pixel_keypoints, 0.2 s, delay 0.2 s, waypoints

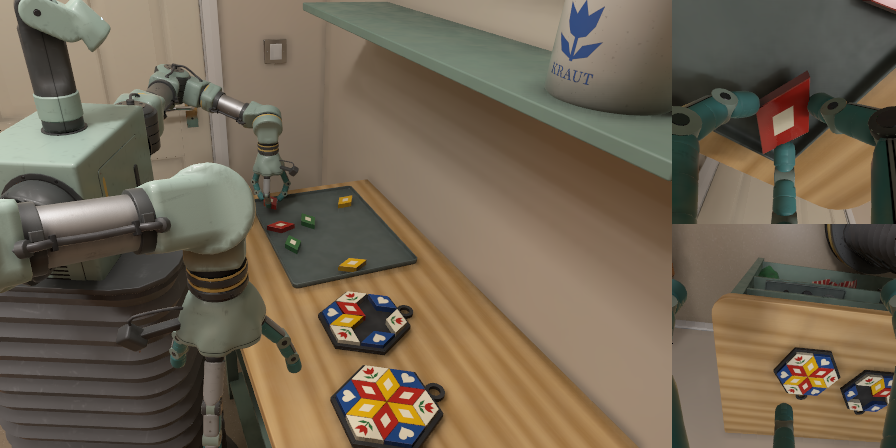R -124 189 582, -4 86 51, 2 -51 86, 142, tips 0 -82 147, 71 41 147, -71 41 147. L -197 -75 1494, -4 86 51, -3 51 -86, 41, tips 0 28 146, 26 -14 146, -25 -14 146. Base. Camera 749, 4 -86 -51

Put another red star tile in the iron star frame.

R385623499377835499406669499 L440410456443472463440461454t500496499i493504498m506502498 B500499499
